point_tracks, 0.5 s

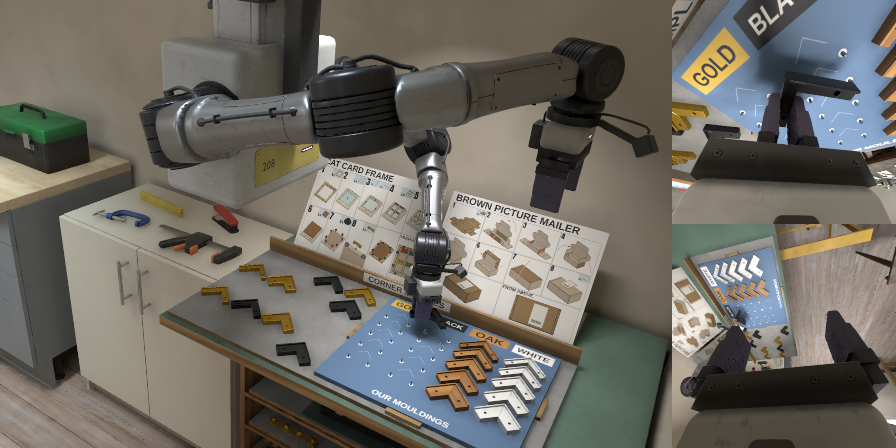R 316 -48 881, -7 90 43, -53 33 -78, 94. L 208 213 1501, -7 90 43, 22 43 -87, 13. Base. Camera 902, 7 -90 -43
0: (574.0, 107.5, 0.829)
1: (563.9, 178.5, 0.925)
2: (543.8, 201.4, 0.836)
10: (426.4, 267.2, 1.449)
11: (422.3, 313.6, 1.486)
12: (417.6, 306.0, 1.516)
base: (0.000, 0.000, 0.000)

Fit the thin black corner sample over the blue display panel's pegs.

0: (573.9, 107.5, 0.829)
1: (563.7, 178.5, 0.925)
2: (543.7, 201.4, 0.836)
10: (436.2, 275.5, 1.449)
11: (431.0, 320.1, 1.492)
12: (428.0, 315.4, 1.509)
